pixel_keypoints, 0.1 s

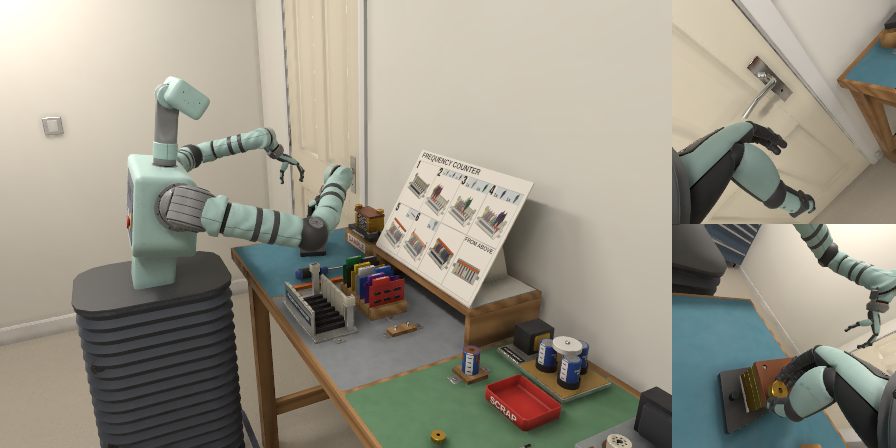R -62 6 1682, 2 94 33, -64 -24 73, 18, tips 12 24 104, 18 55 105, 3 54 105. L -174 -173 2043, 3 94 33, -91 16 -38, 66, tips 13 0 104, 18 -78 105, 3 -79 106. Base. Camera 658, -2 -94 -33

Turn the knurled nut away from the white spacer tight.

R479448499483502503478500496t504513496i500491498m501496498 L454389500445435500465431500t500500500i500501500m500500500 B500500500
